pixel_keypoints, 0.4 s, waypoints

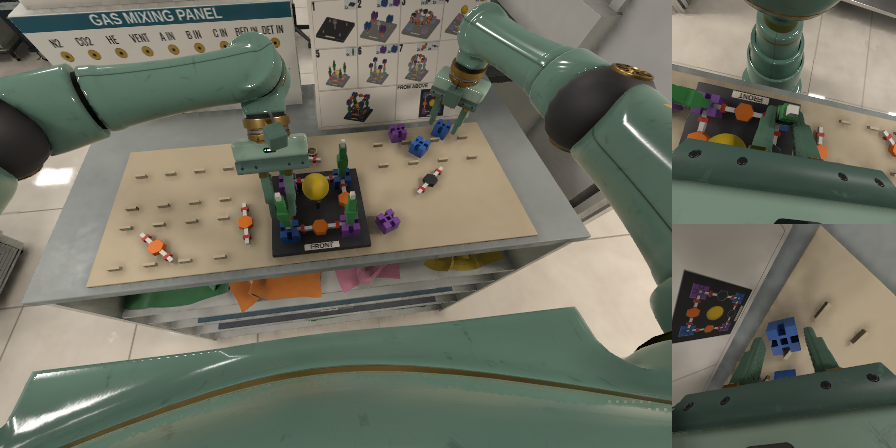R 276 -257 671, 1 47 88, 80 52 -29, 51. L -93 -26 460, 8 89 45, -99 12 -6, 21. Base. Camera 1389, 0 -48 -88

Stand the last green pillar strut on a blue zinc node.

R624289517593346514617363514 L434381529442484528453482525 B500500500
